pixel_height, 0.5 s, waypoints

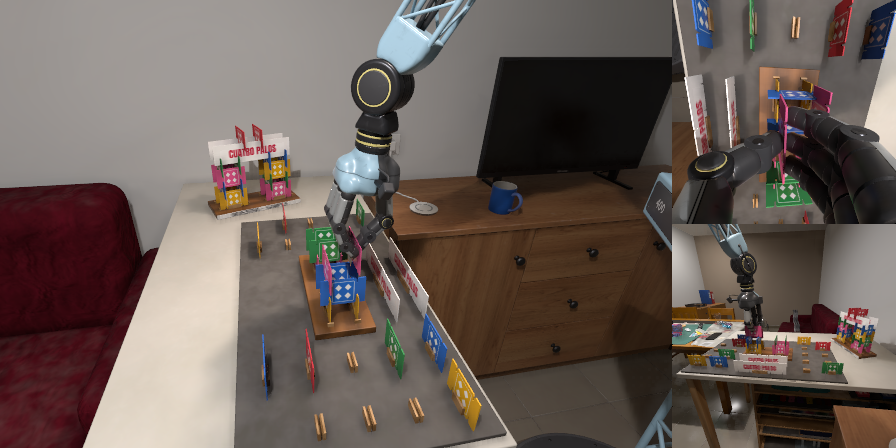R 42 370 635, -12 99 -2, -97 -13 -20, 0, tips 0 -12 175, 30 8 178, 0 9 178, -30 9 178. Base. Camera 552, 1 47 88, 100 -2 0

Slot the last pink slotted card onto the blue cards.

R354242180500500500500t500510495i500494497m500494498r500495498 B500500500
